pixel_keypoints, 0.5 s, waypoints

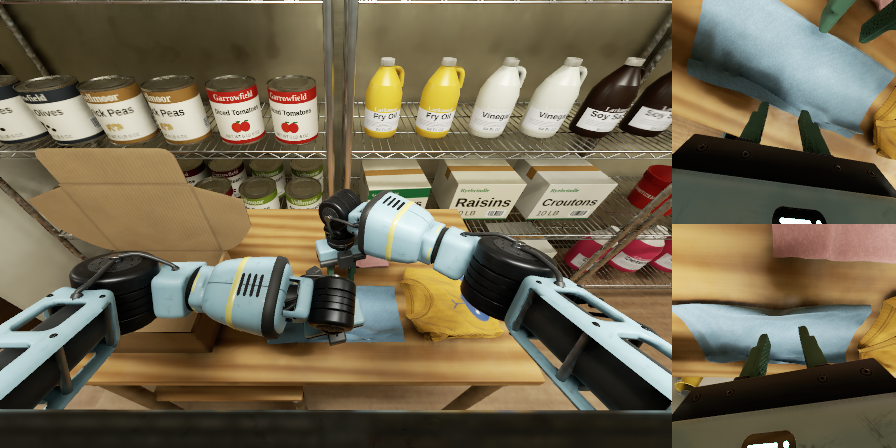R 14 140 664, 2 82 57, 96 -17 21, 40. L -7 230 579, -1 51 86, 98 -18 12, 43. Base. Head 0 44. Camera 1439, 0 -72 -69

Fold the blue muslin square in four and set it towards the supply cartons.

R497536554486590549508589533 L501648546513660533487661544 E500500
